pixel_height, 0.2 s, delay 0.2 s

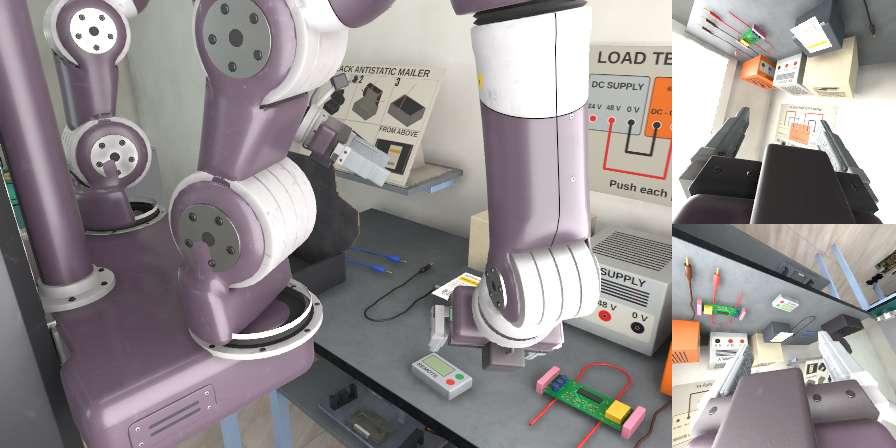R 149 347 480, 3 73 68, -99 -6 11, 94. L 65 241 835, 84 53 -10, 10 3 99, 94. Base. Camera 579, -2 38 93, 100 5 0

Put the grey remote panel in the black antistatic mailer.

R478339234500500500500 L377166339500500500500 B526485515
